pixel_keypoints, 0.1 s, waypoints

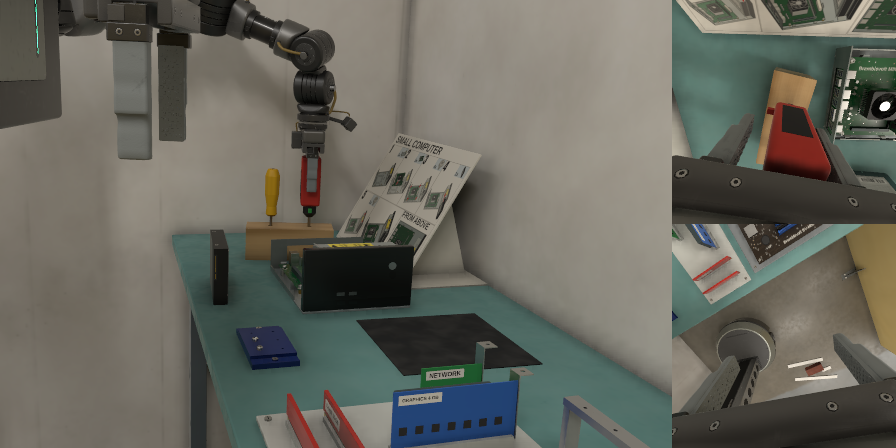R -131 -66 507, -4 98 22, 3 22 -98, 110. L -56 -89 1535, -5 98 21, 9 21 -97, 68. Base. Camera 411, 4 -98 -21

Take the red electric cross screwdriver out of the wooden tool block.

R318120499 L476359500474442513474438488 B500500500
